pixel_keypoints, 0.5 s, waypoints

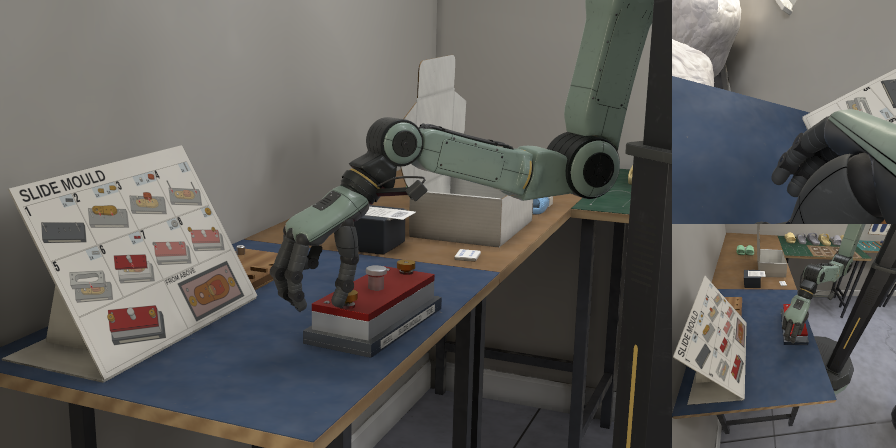R -28 107 1460, -6 97 21, -90 4 -44, 42, tips 28 26 149, 31 88 150, 8 87 149, -13 48 79. Base. Camera 545, 0 -97 -24

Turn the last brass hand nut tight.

R502483519516595519478599518t489498500i500500500r500500500 B500500499
